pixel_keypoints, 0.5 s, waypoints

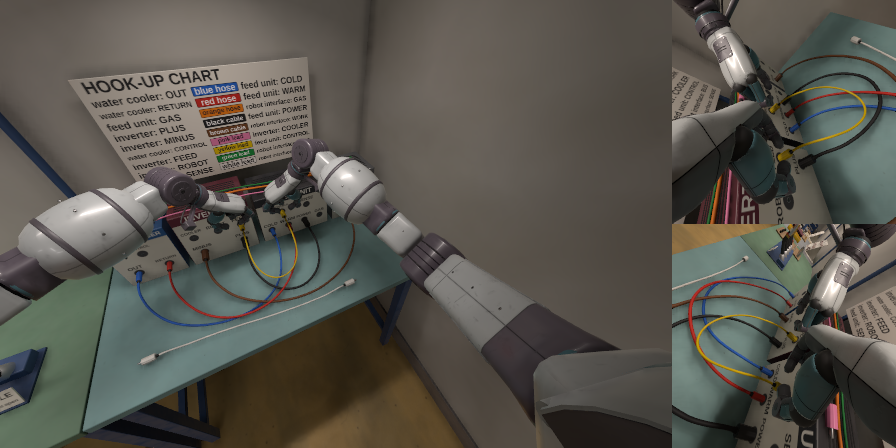R -183 -51 863, -3 47 88, -95 26 -16, 12, tips 25 35 134, 26 81 136, 9 55 92. L -342 4 808, -23 53 81, -81 35 -47, 12, tips 24 -35 133, 26 -81 135, 9 -55 92. Base. Camera 737, 0 -72 -69

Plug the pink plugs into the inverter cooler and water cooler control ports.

R442430437455464439450463450t500500500i500500500m500500500 L344474376347517378353509381t500500499i500500500m500500500 B500500500
